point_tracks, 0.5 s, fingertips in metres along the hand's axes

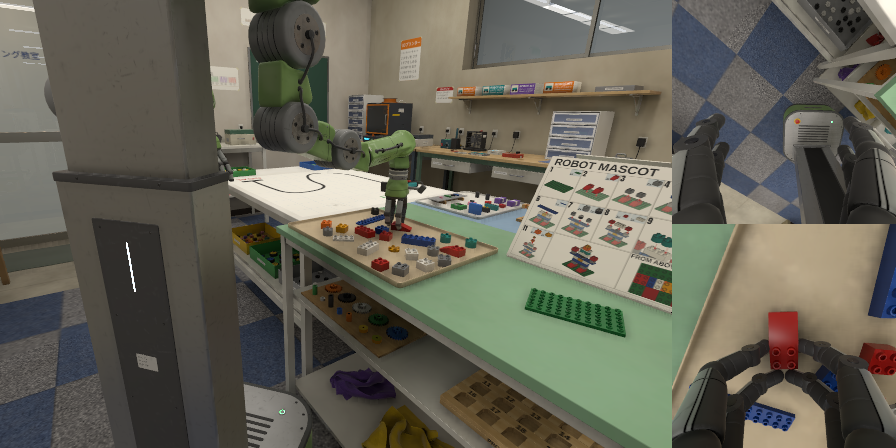R 195 -3 1172, -1 95 30, -36 28 -89, 27, tips 18 -21 147, 18 21 146, -18 8 142, -18 -8 142. L -429 -157 1190, -2 95 30, 96 9 -25, 126, tips 18 74 147, 18 -74 147, -18 -74 147, -18 74 147. Base. Camera 369, 1 -95 -30
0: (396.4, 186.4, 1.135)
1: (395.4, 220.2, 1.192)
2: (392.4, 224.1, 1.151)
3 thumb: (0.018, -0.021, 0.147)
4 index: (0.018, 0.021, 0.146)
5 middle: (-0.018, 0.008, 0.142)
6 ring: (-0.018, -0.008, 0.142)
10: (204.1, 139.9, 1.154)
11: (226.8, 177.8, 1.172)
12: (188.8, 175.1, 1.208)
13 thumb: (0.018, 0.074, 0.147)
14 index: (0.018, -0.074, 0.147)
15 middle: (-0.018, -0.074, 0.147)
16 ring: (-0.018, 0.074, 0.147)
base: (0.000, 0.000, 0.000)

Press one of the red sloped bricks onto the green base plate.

0: (397.4, 180.8, 1.127)
1: (395.9, 215.7, 1.177)
2: (393.8, 218.2, 1.150)
3 thumb: (0.018, 0.002, 0.137)
4 index: (0.018, -0.010, 0.132)
5 middle: (-0.018, -0.009, 0.133)
6 ring: (-0.018, 0.009, 0.133)
10: (204.1, 139.9, 1.154)
11: (226.8, 177.8, 1.172)
12: (188.8, 175.1, 1.209)
